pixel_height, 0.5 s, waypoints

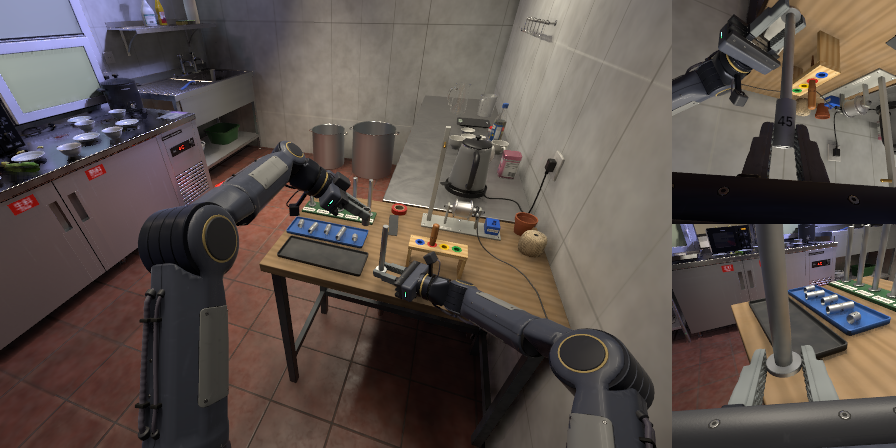R 129 611 631, -77 18 62, 63 0 78, 31. L 66 409 624, 78 62 9, -11 0 99, 19. Camera 685, 0 58 81, 100 0 0

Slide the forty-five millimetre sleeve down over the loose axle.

R380268075500500500469 L383212268500500500482
